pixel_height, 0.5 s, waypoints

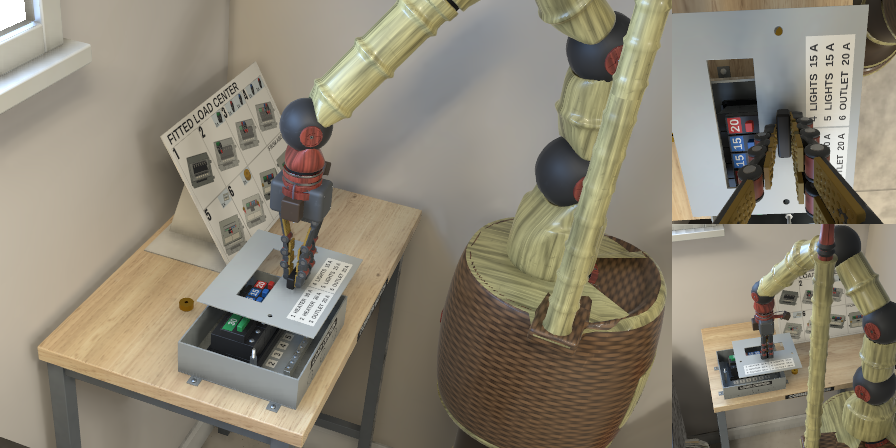R 12 845 1182, 1 100 2, 94 -1 -35, 13. Camera 975, 5 53 84, 100 -10 0

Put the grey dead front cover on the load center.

R281289131498499501487
